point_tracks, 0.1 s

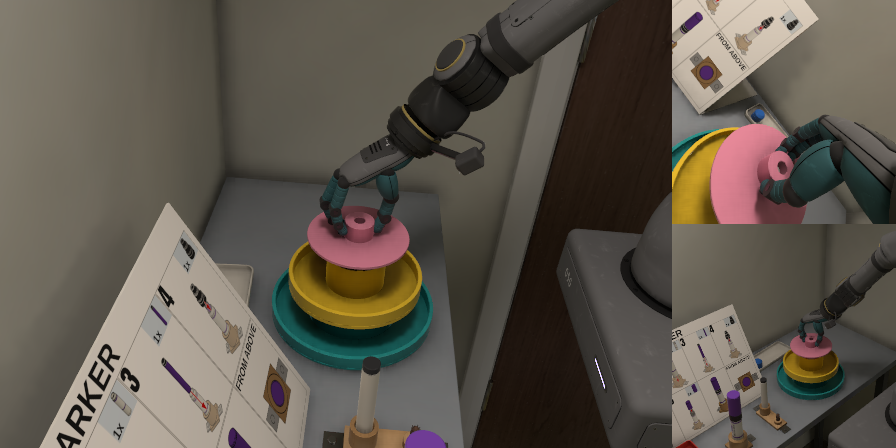R 28 1 778, -6 82 58, -99 1 -12, 29, tips 13 18 104, 18 59 105, 4 59 105. Base. Camera 593, 5 -81 -58
0: (367.6, 133.9, 0.709)
1: (378.4, 223.5, 0.781)
2: (338.2, 223.8, 0.775)
3: (0.013, 0.018, 0.104)
4: (0.018, 0.059, 0.105)
5: (0.004, 0.059, 0.105)
base: (0.000, 0.000, 0.000)

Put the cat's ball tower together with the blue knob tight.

0: (366.5, 149.6, 0.719)
1: (371.3, 236.6, 0.791)
2: (343.6, 236.9, 0.786)
3: (0.015, 0.036, 0.100)
4: (0.017, 0.047, 0.102)
5: (0.004, 0.053, 0.103)
